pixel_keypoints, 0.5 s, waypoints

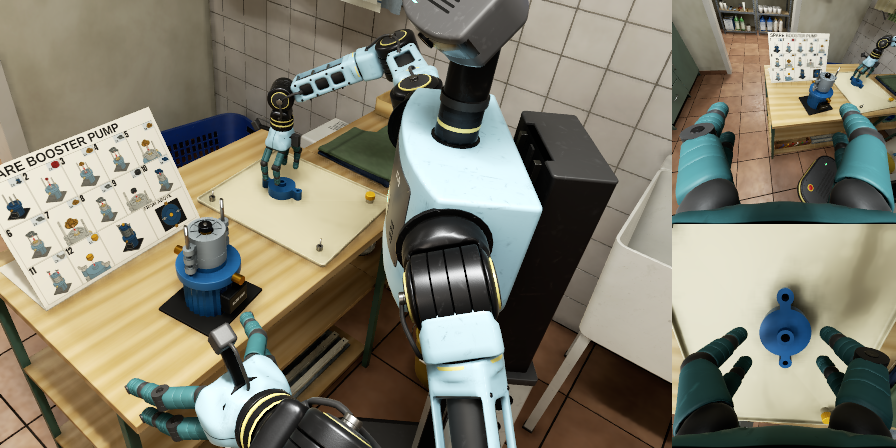R -149 -146 1474, -8 78 62, 47 -52 71, 75, tips 19 -46 131, 19 45 131, -19 46 131, -19 -46 131. L -142 151 577, -59 -14 79, 76 -42 50, 112, tips 19 66 131, 19 -66 131, -19 -66 131, -19 66 131. Base. Camera 1670, 8 -78 -62

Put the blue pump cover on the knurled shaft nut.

R446384521437451523454430518t500500500i500500500m500500500r500499500 L420781500418663500309765500 B500500500
